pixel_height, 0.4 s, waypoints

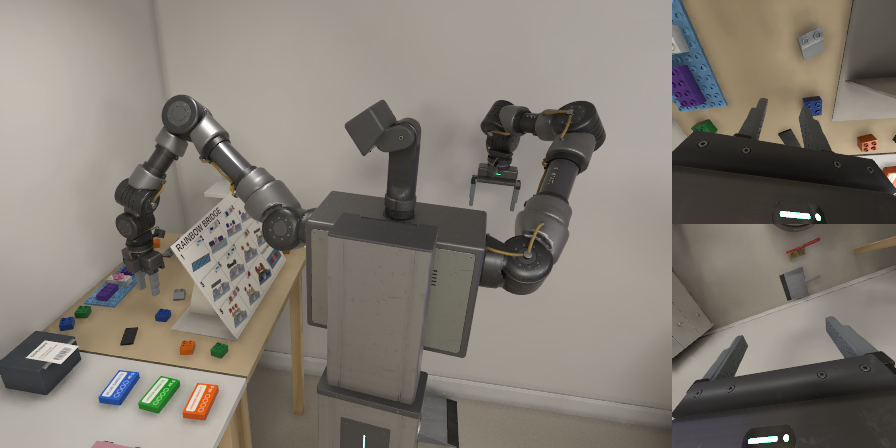R 488 585 1316, 0 100 0, -95 0 30, 110. L -515 758 1094, 0 100 1, 87 1 -50, 45. Base. Camera 833, 1 45 89, 100 -1 0

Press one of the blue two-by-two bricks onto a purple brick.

R491203248 L158299058500462500500 B500500500
